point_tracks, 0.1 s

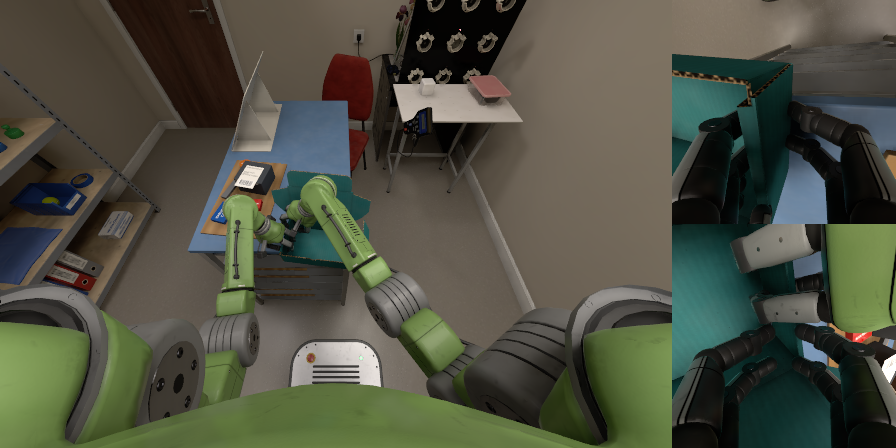R -145 -2 780, -41 29 86, -85 -47 -25, 17, tips 18 -15 146, 18 18 147, -18 15 147, -18 -15 147. L -175 74 798, 30 44 85, -95 4 31, 3, tips 19 9 144, 18 -10 145, -18 -11 145, -18 8 144. Base. Head 0 57. Camera 1572, 0 -54 -84
0: (303.3, 210.6, 0.676)
1: (298.2, 224.8, 0.784)
2: (288.6, 219.8, 0.775)
3: (0.018, -0.015, 0.146)
4: (0.018, 0.018, 0.147)
5: (-0.018, 0.015, 0.147)
6: (-0.018, -0.015, 0.147)
10: (267.0, 229.8, 0.696)
11: (282.9, 243.8, 0.802)
12: (288.6, 243.7, 0.794)
13: (0.019, 0.009, 0.144)
14: (0.018, -0.010, 0.145)
15: (-0.018, -0.011, 0.145)
16: (-0.018, 0.008, 0.144)
base: (0.000, 0.000, 0.000)
head: (0.002, 0.998)

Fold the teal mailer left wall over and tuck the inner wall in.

0: (304.0, 212.1, 0.681)
1: (297.4, 225.3, 0.788)
2: (291.8, 222.4, 0.783)
3: (0.018, -0.016, 0.147)
4: (0.018, 0.003, 0.143)
5: (-0.018, 0.016, 0.147)
10: (266.6, 229.5, 0.695)
11: (283.1, 243.5, 0.800)
12: (288.0, 243.5, 0.794)
13: (0.019, 0.003, 0.141)
14: (0.018, 0.001, 0.139)
15: (-0.018, 0.001, 0.139)
16: (-0.018, -0.002, 0.138)
